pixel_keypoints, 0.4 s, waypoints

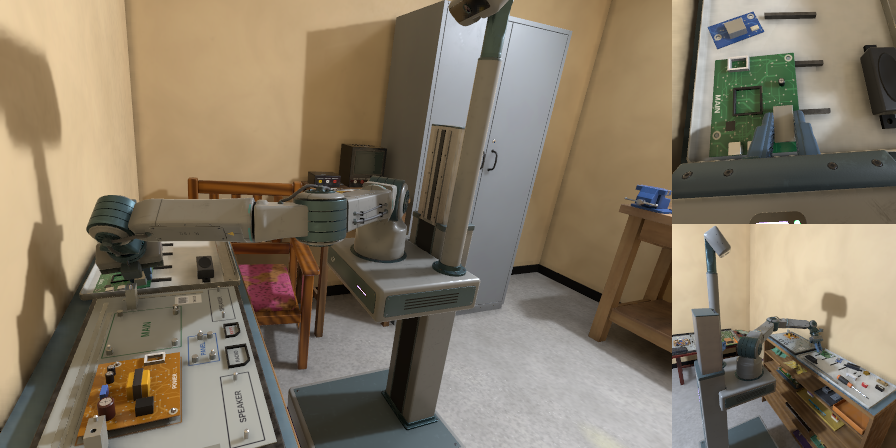R -431 113 807, -24 53 81, 93 -12 36, 21. Base. Camera 417, 9 -95 -30

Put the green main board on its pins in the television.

R293528495296569498312566493 B500500500
